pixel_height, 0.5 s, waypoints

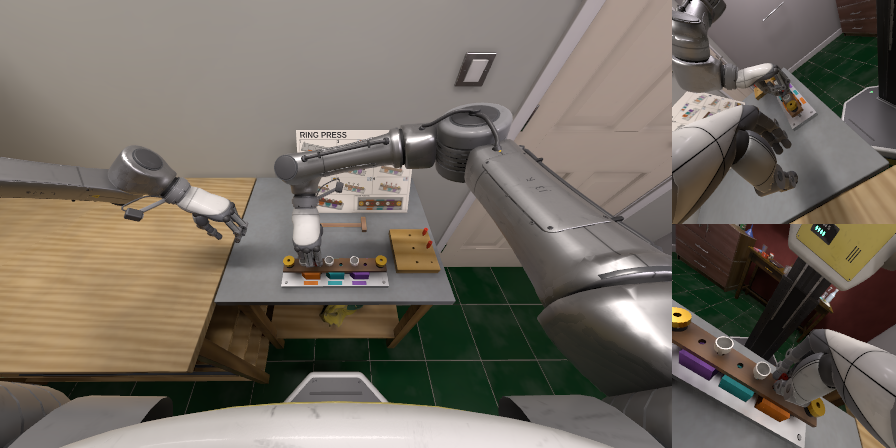R -55 528 320, 3 100 -8, 0 -8 -100, 0, tips 18 46 133, 27 62 137, 6 54 133, -11 46 61. L -292 484 365, 0 100 0, -100 0 -1, 35, tips 14 -25 134, 26 -77 135, 7 -76 135, -11 -43 71. Base. Head 0 50. Camera 607, 0 77 64, 100 0 0

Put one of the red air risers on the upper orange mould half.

R314258079500500500524t498486502i499508498m501520503r500498510 L227235122500500500499t500500500i500500500m500500500r500500500 B500500500
